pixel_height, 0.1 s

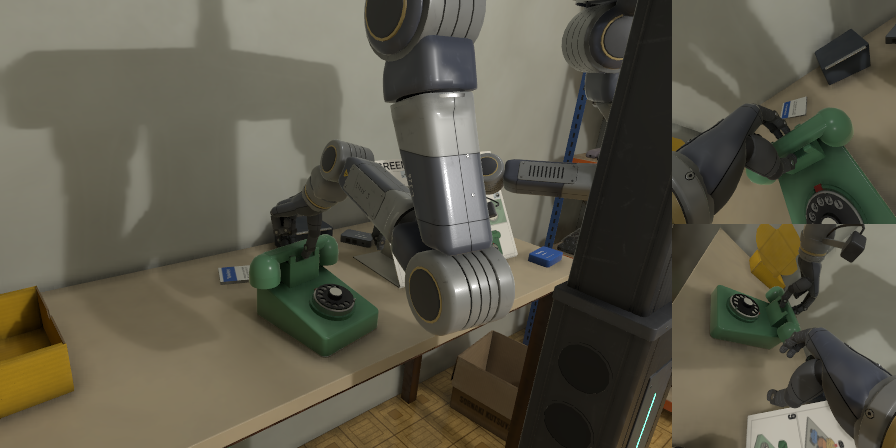R 146 366 890, -34 93 12, -92 -30 -23, 63, tips 14 7 125, 24 85 125, 6 86 126, -9 40 66, -21 39 59. L -57 351 821, -6 100 8, 71 10 -70, 33, tips 16 -25 123, 24 -73 125, 6 -73 125, -10 -43 56, -22 -42 51. Base. Camera 489, 2 34 94, 100 -5 0

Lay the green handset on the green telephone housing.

R395245122500500500501t500500500i500501500m500500500r500500500l501501500 L297246141500500500502t500504501i500501500m500500500r500500500l501500501 B500500500
